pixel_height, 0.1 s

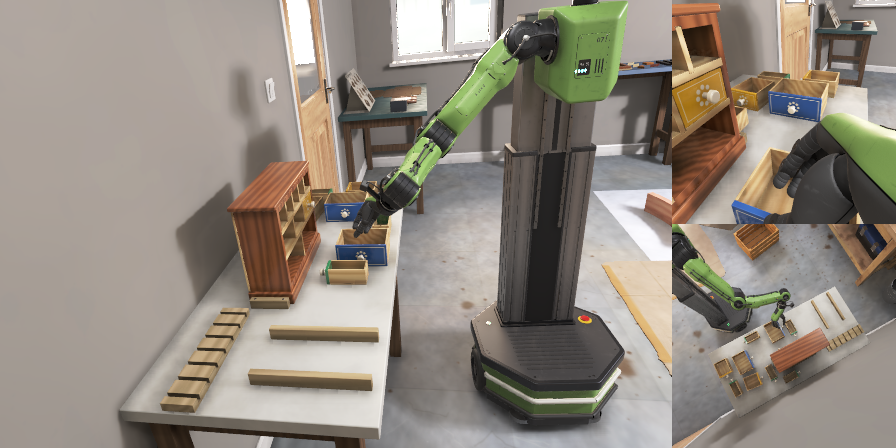R 0 541 1112, -56 82 7, 9 -2 100, 25, tips 15 27 124, 21 67 126, 4 67 126, -13 68 122. Base. Camera 663, -5 42 91, 99 11 0

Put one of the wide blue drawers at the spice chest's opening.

R357230116502506492500t500499501i499500500m500500500r500500500 B500500500
